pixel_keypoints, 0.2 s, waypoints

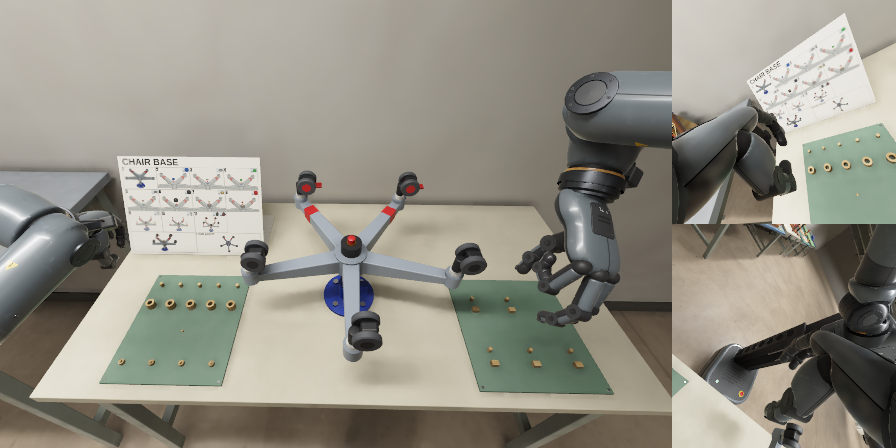R 284 91 420, -34 69 64, 0 68 -73, 64, tips 17 6 124, 27 87 125, 6 87 125, -13 40 67. L -439 60 604, 0 72 69, 34 65 -68, 10, tips 18 -28 108, 26 -65 109, 6 -43 75, -13 -41 67. Base. Head -10 43. Camera 717, 0 -73 -68

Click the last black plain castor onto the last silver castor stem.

done
